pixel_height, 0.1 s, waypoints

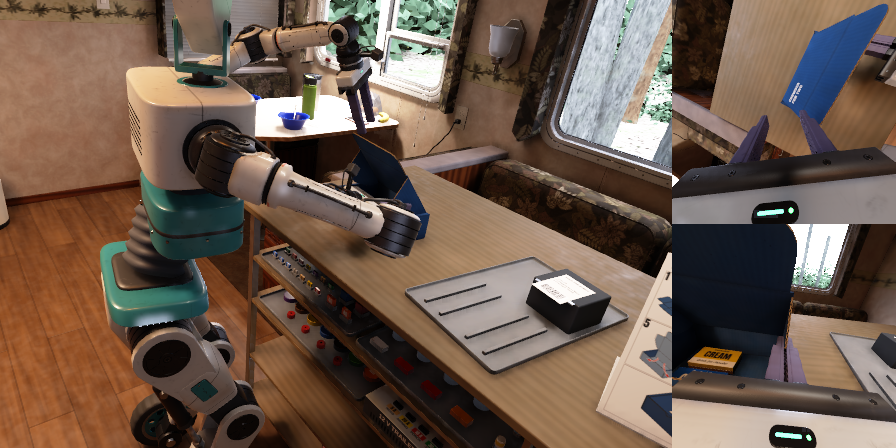R 238 523 1163, 84 20 51, 52 0 -85, 2. L 125 365 1358, 35 93 14, -38 28 -88, 58. Base. Camera 628, 5 45 89, 99 -11 0

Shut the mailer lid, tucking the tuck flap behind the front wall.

R404207104500500501501 L377123272508524509500 B500500500
